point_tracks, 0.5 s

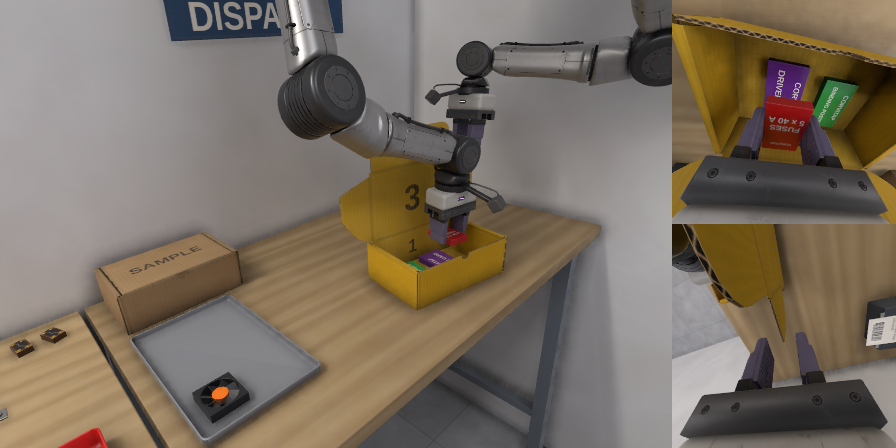R 298 -188 956, -3 96 28, -51 -26 82, 30. L 238 18 891, 4 90 43, -85 25 -46, 44. Base. Camera 1321, -6 -92 -39
0: (472.1, 85.2, 0.922)
1: (474.3, 141.5, 0.935)
2: (457.5, 139.5, 0.976)
10: (451.6, 178.0, 0.839)
11: (435.8, 235.5, 0.876)
12: (457.9, 227.6, 0.905)
base: (0.000, 0.000, 0.000)

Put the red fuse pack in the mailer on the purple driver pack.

0: (472.2, 85.0, 0.923)
1: (474.3, 141.3, 0.935)
2: (457.6, 139.3, 0.977)
10: (448.4, 205.0, 0.868)
11: (433.6, 259.5, 0.906)
12: (454.5, 251.3, 0.934)
